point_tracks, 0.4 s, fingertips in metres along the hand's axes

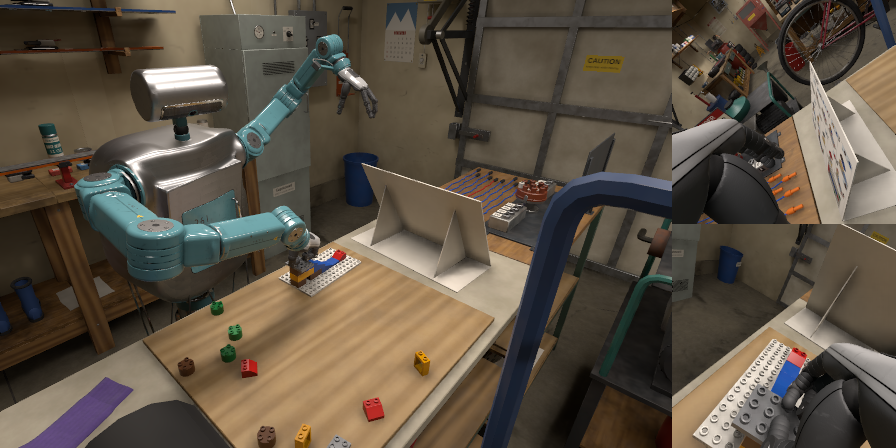R -96 109 1065, -21 77 60, 65 -35 68, 3, tips 19 34 104, 18 60 106, 6 44 74. L 63 -366 1284, 0 89 45, -88 -21 42, 96, tips 15 12 123, 21 -106 124, 4 -106 125. Base. Camera 657, 1 -89 -45
0: (307.4, 229.5, 0.993)
1: (296.9, 264.7, 1.057)
2: (302.9, 261.2, 1.073)
3 thumb: (0.019, 0.034, 0.104)
4 index: (0.018, 0.060, 0.106)
5 middle: (0.006, 0.044, 0.074)
10: (355.2, 72.8, 1.230)
11: (338.7, 110.1, 1.308)
12: (370.5, 113.3, 1.259)
13 thumb: (0.015, 0.012, 0.123)
14 index: (0.021, -0.106, 0.124)
15 middle: (0.004, -0.106, 0.125)
base: (0.000, 0.000, 0.000)

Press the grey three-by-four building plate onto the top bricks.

0: (306.8, 225.3, 0.989)
1: (294.4, 262.3, 1.047)
2: (304.0, 256.9, 1.072)
3 thumb: (0.016, 0.025, 0.110)
4 index: (0.016, 0.069, 0.111)
5 middle: (0.006, 0.044, 0.075)
10: (355.8, 73.0, 1.230)
11: (339.3, 110.2, 1.308)
12: (371.1, 113.5, 1.259)
